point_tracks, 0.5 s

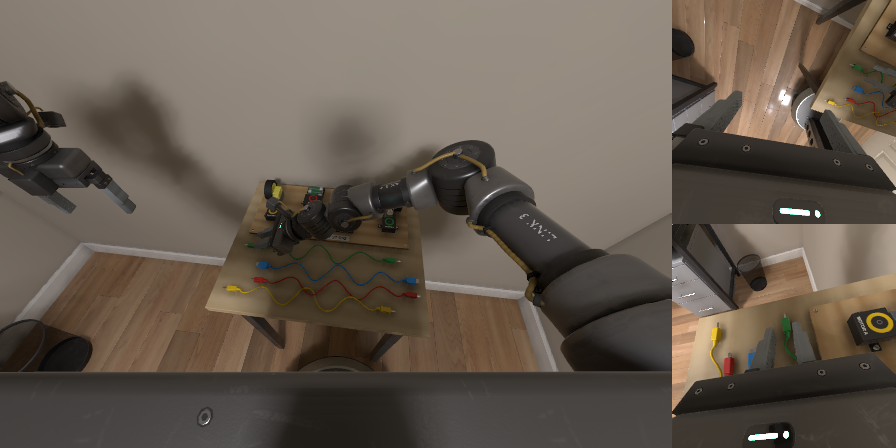R -212 46 678, -81 26 52, 11 -80 58, 24. L -466 -35 473, 0 59 81, 100 0 0, 110. Base. Head 0 54. Camera 1419, 0 -59 -81
0: (290.2, 228.7, 0.616)
1: (257.0, 246.1, 0.665)
2: (261.6, 232.8, 0.691)
10: (34.4, 155.2, 0.376)
11: (129.5, 205.2, 0.473)
12: (62.8, 205.2, 0.473)
base: (0.000, 0.000, 0.000)
head: (0.000, 0.944)

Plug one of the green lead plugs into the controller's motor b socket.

0: (281.6, 233.4, 0.641)
1: (250.4, 249.5, 0.691)
2: (255.3, 236.5, 0.717)
10: (34.2, 155.3, 0.376)
11: (129.3, 205.2, 0.473)
12: (62.7, 205.3, 0.473)
